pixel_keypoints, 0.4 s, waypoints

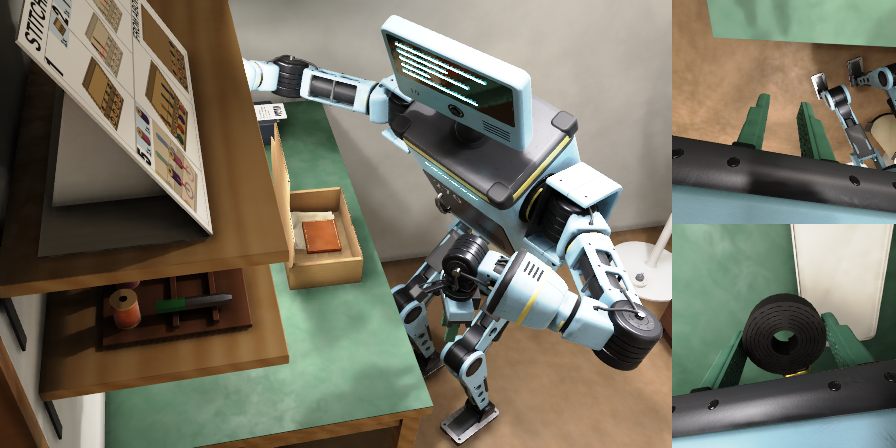R -376 -192 1828, -11 74 67, -99 -3 -14, 76. L 230 215 1460, -4 73 69, -4 -69 73, 30. Base. Camera 1255, 5 -73 -68

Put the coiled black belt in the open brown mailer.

R353327499370387499337385500 L621597500610640500614669500 B477547409
